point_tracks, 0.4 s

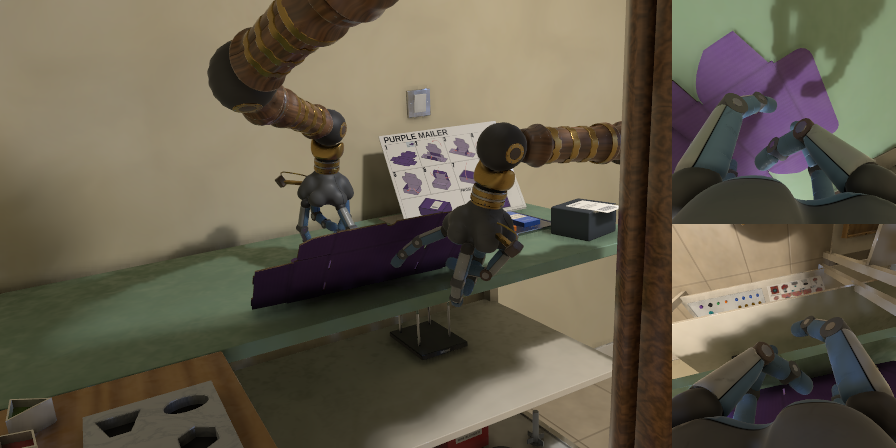R 238 128 1057, -15 92 37, -86 -30 41, 85, tips 0 34 122, 27 0 179, 1 138 161, -27 0 179. L -30 39 1382, -4 91 41, -61 -35 71, 82, tips 0 -35 122, 28 0 179, 1 -136 163, -28 0 179. Base. Camera 1299, -9 -96 -25
0: (477.2, 233.1, 1.012)
1: (488.9, 301.2, 1.036)
2: (435.7, 281.5, 1.079)
3: (0.000, 0.034, 0.122)
4: (0.027, 0.000, 0.179)
5: (0.001, 0.138, 0.161)
6: (-0.027, 0.000, 0.179)
10: (324.7, 193.6, 1.333)
11: (310.9, 231.5, 1.418)
12: (335.6, 247.0, 1.346)
13: (0.000, -0.035, 0.122)
14: (0.028, 0.000, 0.179)
15: (0.001, -0.136, 0.163)
16: (-0.028, 0.000, 0.179)
base: (0.000, 0.000, 0.000)

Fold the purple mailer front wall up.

0: (496.8, 265.4, 0.957)
1: (509.5, 336.2, 0.981)
2: (451.1, 316.3, 1.017)
3: (0.000, 0.033, 0.121)
5: (0.000, 0.140, 0.160)
10: (315.4, 168.4, 1.263)
11: (298.1, 212.3, 1.339)
12: (330.7, 224.6, 1.274)
15: (0.001, -0.139, 0.161)
